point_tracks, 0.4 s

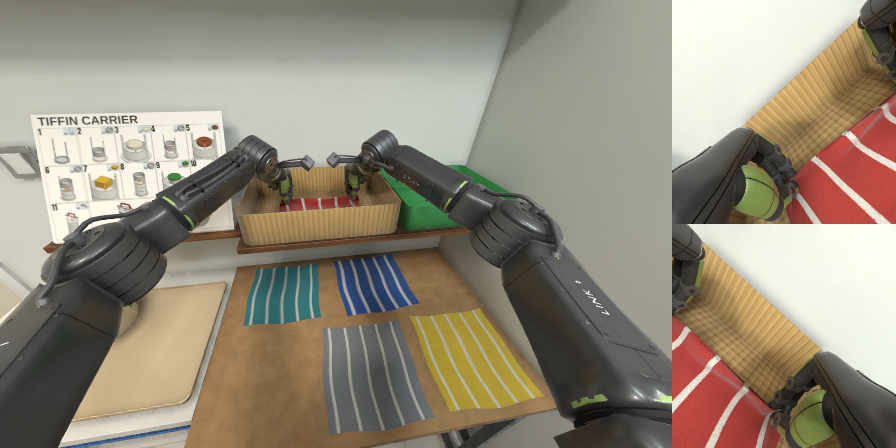R 47 -94 701, -4 72 70, -26 -68 69, 0, tips 15 32 123, 23 44 123, 6 42 123, -10 43 56, -22 42 51. L -150 -75 679, -1 72 70, 0 70 -72, 0, tips 20 -38 123, 23 -53 124, 6 -44 124, -10 -43 56, -22 -42 51. Base. Head -9 34. Camera 1453, 0 -82 -57
0: (354.0, 157.5, 0.617)
1: (351.1, 194.7, 0.694)
2: (349.2, 191.0, 0.708)
3: (0.015, 0.032, 0.123)
4: (0.023, 0.044, 0.123)
5: (0.006, 0.042, 0.123)
6: (-0.010, 0.043, 0.056)
7: (-0.022, 0.042, 0.051)
10: (279.0, 162.3, 0.596)
11: (285.0, 200.2, 0.672)
12: (286.1, 196.2, 0.687)
13: (0.020, -0.038, 0.123)
14: (0.023, -0.053, 0.124)
15: (0.006, -0.044, 0.124)
16: (-0.010, -0.043, 0.056)
17: (-0.022, -0.042, 0.051)
base: (0.000, 0.000, 0.000)
head: (-0.150, 0.602)

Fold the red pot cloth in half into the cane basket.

0: (354.1, 157.5, 0.619)
1: (351.2, 194.6, 0.696)
2: (349.2, 190.8, 0.710)
3: (0.018, 0.057, 0.113)
4: (0.019, 0.033, 0.118)
5: (0.004, 0.033, 0.116)
6: (-0.010, 0.042, 0.056)
7: (-0.021, 0.041, 0.052)
10: (278.9, 162.5, 0.597)
11: (284.9, 200.3, 0.674)
12: (286.0, 196.2, 0.688)
13: (0.019, -0.061, 0.112)
14: (0.020, -0.042, 0.119)
15: (0.004, -0.033, 0.117)
16: (-0.011, -0.043, 0.056)
17: (-0.021, -0.041, 0.052)
